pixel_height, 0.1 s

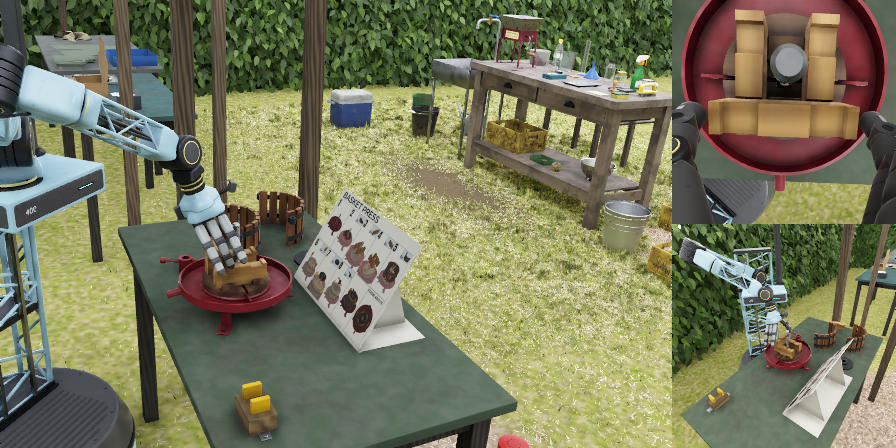R -260 732 1564, 31 94 16, 43 1 -90, 149, tips 0 -87 177, 30 117 164, 0 85 179, -30 116 164. Base. Camera 909, 2 38 92, 100 -6 0

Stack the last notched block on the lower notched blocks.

R218245179500500500501t500499499i500505496m500500500r500507494 B500500500
